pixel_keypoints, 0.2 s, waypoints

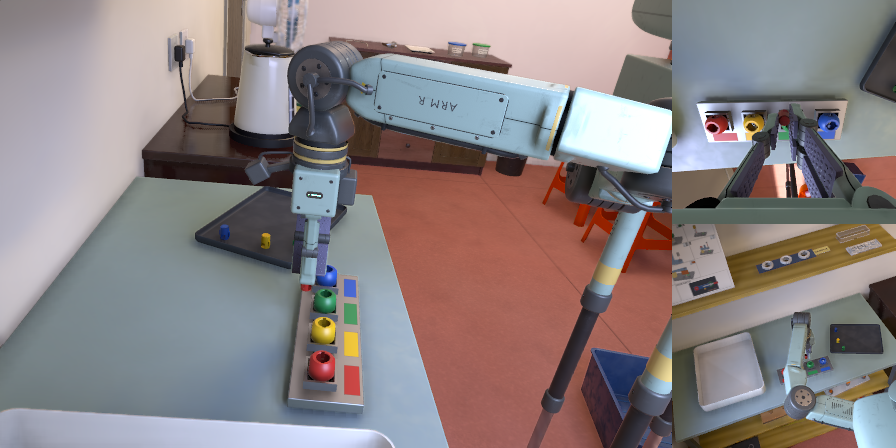R -36 56 672, -11 89 44, 4 -44 90, 13. Camera 440, 11 -89 -44

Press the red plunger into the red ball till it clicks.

R497485360489633379484618364
